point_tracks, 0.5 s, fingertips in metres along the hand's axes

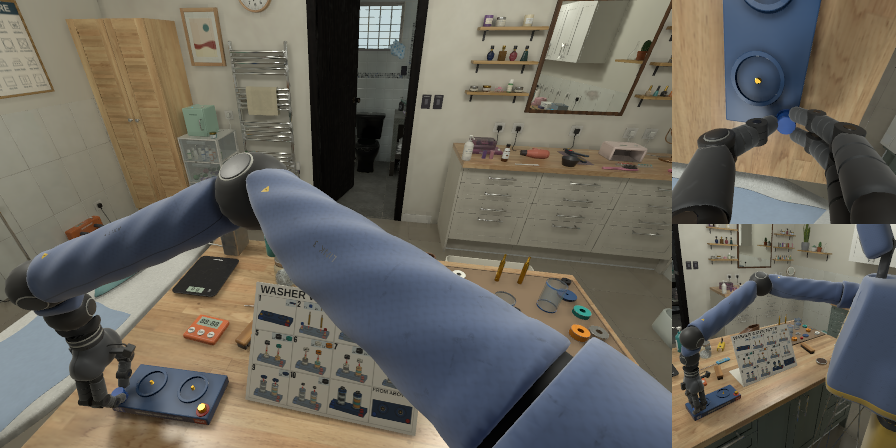R -526 397 736, -1 86 51, -5 51 -86, 14, tips 0 -19 176, 15 16 178, -15 19 178. Base. Camera 782, 0 -86 -51
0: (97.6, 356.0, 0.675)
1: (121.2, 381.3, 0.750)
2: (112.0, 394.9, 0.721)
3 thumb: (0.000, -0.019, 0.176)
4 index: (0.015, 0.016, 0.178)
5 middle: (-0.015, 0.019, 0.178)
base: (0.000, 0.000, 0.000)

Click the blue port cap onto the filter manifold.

0: (99.5, 359.1, 0.679)
1: (121.0, 386.5, 0.749)
2: (115.6, 394.6, 0.732)
3 thumb: (0.000, 0.001, 0.168)
4 index: (0.015, -0.001, 0.171)
5 middle: (-0.015, 0.001, 0.171)
